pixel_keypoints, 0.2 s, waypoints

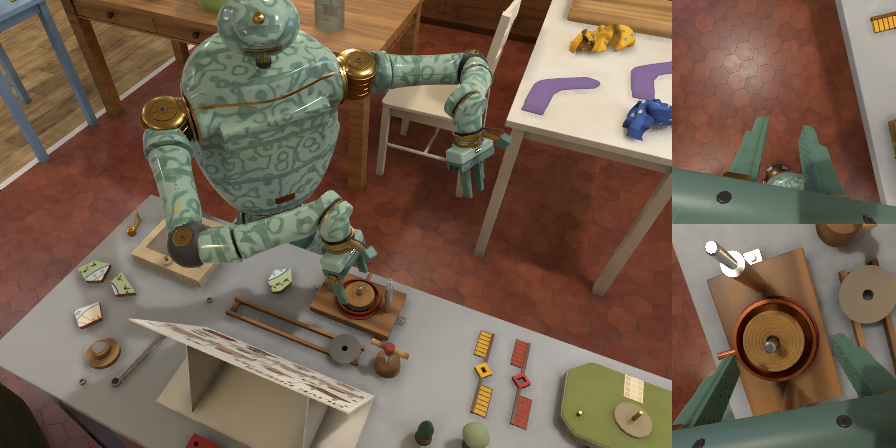R 39 134 1112, 24 75 62, -48 65 -59, 88. L 330 -85 1174, 22 84 50, -79 46 -42, 30. Base. Camera 1008, -1 -68 -73

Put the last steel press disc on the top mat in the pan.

R498540478519568485504624480 L631378500
